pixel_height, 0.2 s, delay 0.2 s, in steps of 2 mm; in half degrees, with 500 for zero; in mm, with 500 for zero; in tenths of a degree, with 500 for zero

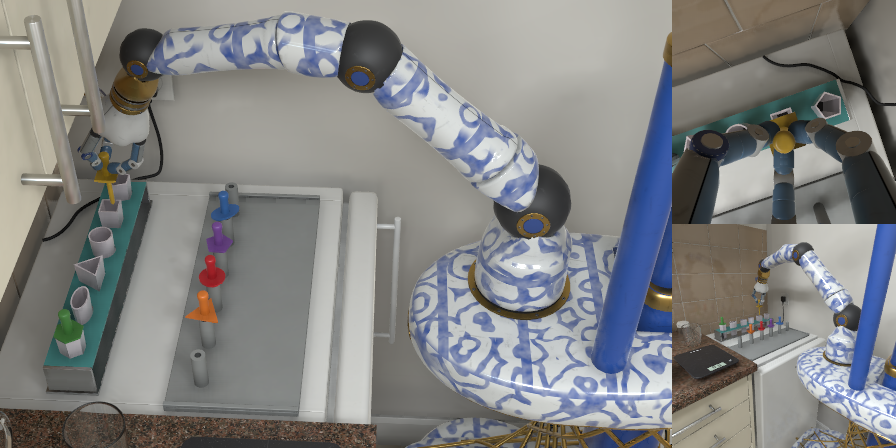R -372 1050 1293, -39 90 16, 75 21 63, 10, tips 0 -13 146, 11 6 146, -12 7 146. Base. Camera 2091, 0 68 74, 100 0 0

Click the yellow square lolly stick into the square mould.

R105184495500499500490t500510495i489492493m512493493 B500500500
